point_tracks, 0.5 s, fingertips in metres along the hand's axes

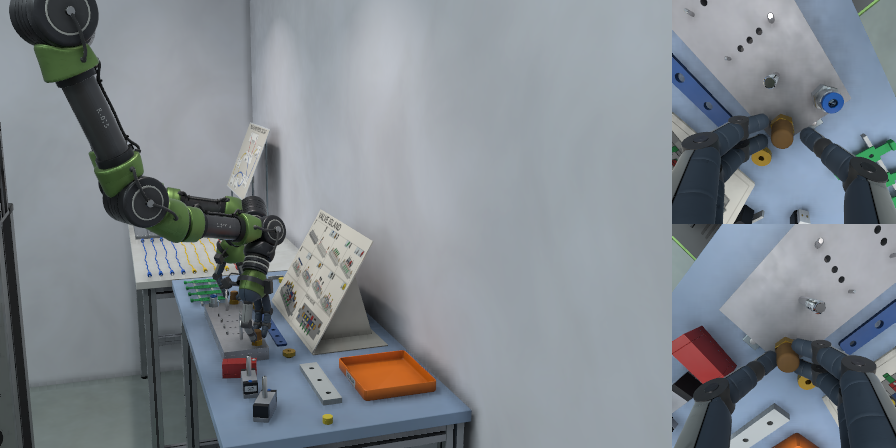R -185 252 1671, 2 97 23, 35 -23 91, 12, tips 0 -14 145, 12 16 146, -12 15 146. L -279 187 1970, 1 98 21, -90 -8 42, 31, tips 0 25 146, 12 -23 146, -12 -23 147. Base. Camera 1453, 0 -98 -21
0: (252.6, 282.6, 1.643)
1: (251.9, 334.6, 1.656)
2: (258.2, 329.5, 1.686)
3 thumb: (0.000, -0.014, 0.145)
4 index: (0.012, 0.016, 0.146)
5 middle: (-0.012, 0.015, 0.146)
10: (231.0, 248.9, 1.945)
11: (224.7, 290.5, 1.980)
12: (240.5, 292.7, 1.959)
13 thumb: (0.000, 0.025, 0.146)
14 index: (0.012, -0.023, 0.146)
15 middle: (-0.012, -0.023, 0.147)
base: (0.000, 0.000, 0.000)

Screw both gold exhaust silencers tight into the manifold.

0: (254.2, 281.4, 1.648)
1: (252.6, 333.7, 1.657)
2: (258.8, 328.7, 1.688)
3 thumb: (0.000, -0.015, 0.145)
4 index: (0.012, 0.018, 0.146)
5 middle: (-0.012, 0.017, 0.146)
10: (231.1, 249.2, 1.945)
11: (227.0, 291.1, 1.978)
12: (238.4, 292.8, 1.962)
13 thumb: (0.000, 0.017, 0.146)
14 index: (0.012, -0.015, 0.146)
15 middle: (-0.012, -0.016, 0.147)
